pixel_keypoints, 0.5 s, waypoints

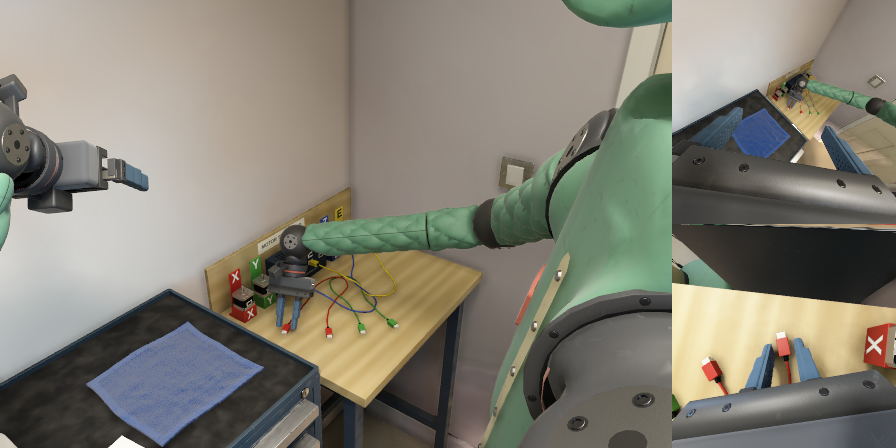R -125 252 1388, -12 99 0, -96 -12 25, 29. L -307 -48 695, 9 12 99, 99 -9 -7, 110. Base. Camera 887, -1 -88 -47

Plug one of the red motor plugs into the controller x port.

R456577501454648503446645498 L201412500309435500212450500 B500500500
